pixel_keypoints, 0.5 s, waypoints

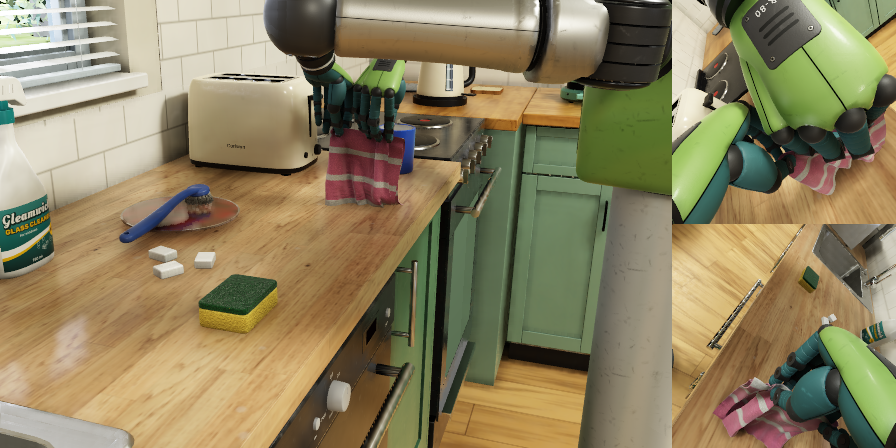R 86 -155 1252, -4 94 33, -35 29 -89, 0, tips 14 34 124, 22 46 124, 3 48 125, -13 47 122, -27 49 109. L 6 -168 1289, 2 93 36, -35 34 -87, 0, tips 17 -44 121, 21 -58 125, 4 -55 124, -13 -53 122, -27 -54 110. Camera 391, 1 -95 -32

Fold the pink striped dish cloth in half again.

R537285446538389456533394455t504522492i498489494m501495497r500500500l500500500 L484280452485387455490381459t501488495i499511496m500504498r500500500l500500500
